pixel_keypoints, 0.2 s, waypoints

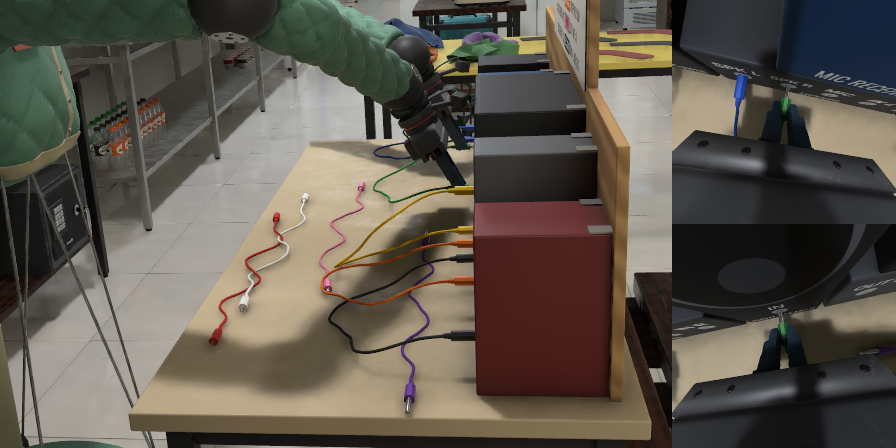R 220 -74 1744, 54 82 21, -14 33 -93, 11. L 259 -170 2015, 53 82 20, -15 33 -93, 11. Base. Camera 567, -7 -94 -32

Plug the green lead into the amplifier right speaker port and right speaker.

R591354499625434496626440502 L598304499627379502628374497 B500500500
